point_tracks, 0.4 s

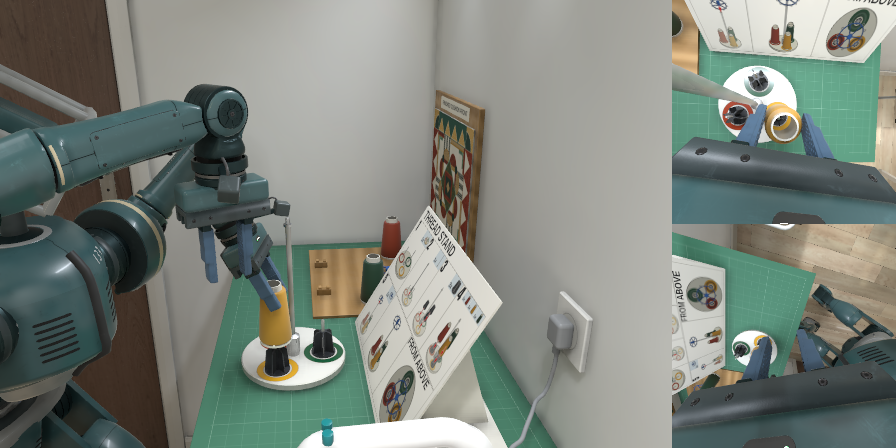R -144 60 735, 1 94 33, -86 18 -48, 36. L -104 125 959, 46 85 27, -10 35 -93, 48. Base. Camera 605, -1 -94 -33
0: (220.4, 180.7, 0.695)
1: (247.3, 263.0, 0.748)
2: (207.3, 272.2, 0.721)
10: (240.7, 236.6, 0.927)
11: (271.4, 303.8, 0.928)
12: (279.2, 285.6, 0.991)
base: (0.000, 0.000, 0.000)

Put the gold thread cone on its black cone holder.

0: (220.6, 180.6, 0.695)
1: (247.5, 263.0, 0.748)
2: (207.5, 272.1, 0.721)
10: (242.6, 265.5, 0.946)
11: (272.9, 330.7, 0.948)
12: (280.0, 312.3, 1.007)
